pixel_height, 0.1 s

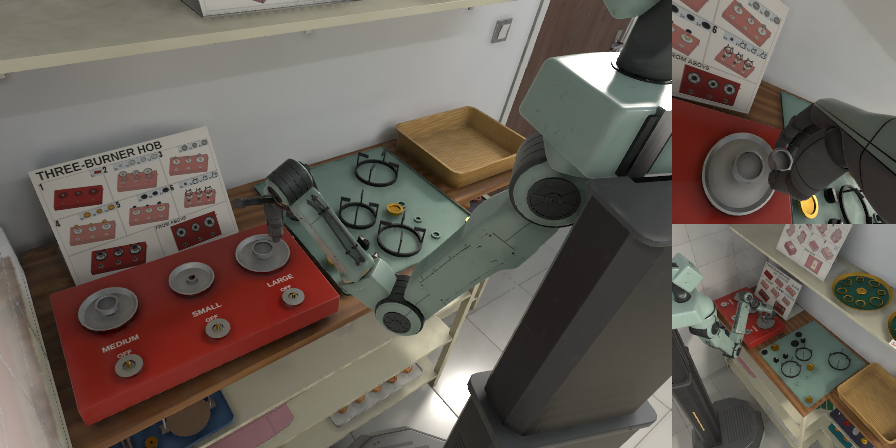R -78 756 843, 1 100 1, -15 -1 99, 29, tips 20 32 148, 31 81 150, 8 80 150, -14 52 67. Base. Camera 909, 6 65 76, 100 -9 0

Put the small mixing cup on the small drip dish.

R254235153499498501485t501517496i499492498m499491497r500499500
